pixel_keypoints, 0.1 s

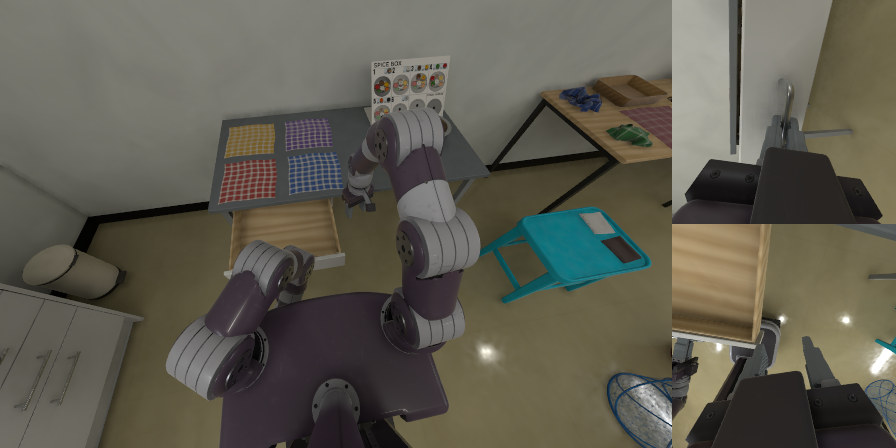R 71 -49 815, 0 52 85, 85 -44 27, 50. L -188 213 889, -5 -61 79, 3 79 61, 11. Base. Head -10 58. Camera 1588, 0 -53 -85

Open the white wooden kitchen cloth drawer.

R521446499510484500526472500 L448624492453585489452581497 B500500500
